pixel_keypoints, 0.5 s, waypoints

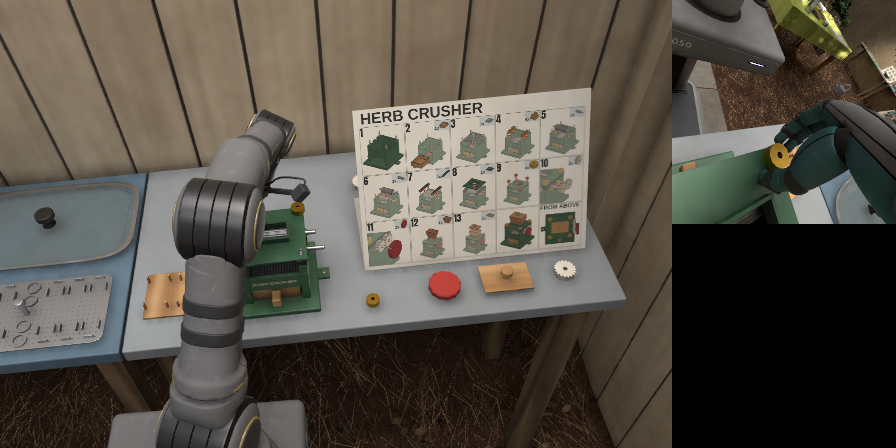R -161 51 1055, 5 66 75, -75 52 -41, 32, tips 12 17 105, 18 61 105, 4 61 105. Base. Camera 956, -5 -66 -75

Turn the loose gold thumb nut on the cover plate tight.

R390470500413531500393556500t500503500i500498500m500498500
